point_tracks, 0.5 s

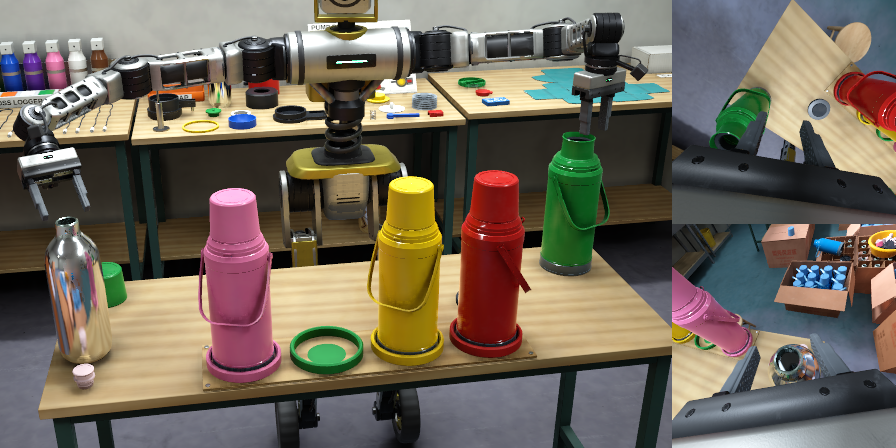R -524 -30 1639, 43 83 -35, -84 23 -49, 69. L 551 -208 1810, 1 91 41, -83 24 -50, 46. Base. Camera 973, -1 -91 -41
0: (44.5, 157.6, 1.681)
1: (86.7, 202.6, 1.660)
2: (40.5, 212.8, 1.617)
10: (599.5, 70.1, 1.761)
11: (582.4, 128.3, 1.794)
12: (603.6, 122.7, 1.827)
base: (0.000, 0.000, 0.000)

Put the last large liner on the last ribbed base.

0: (47.1, 173.6, 1.694)
1: (78.9, 220.7, 1.664)
2: (53.6, 226.6, 1.640)
10: (599.4, 70.1, 1.761)
11: (582.3, 128.4, 1.794)
12: (603.5, 122.8, 1.827)
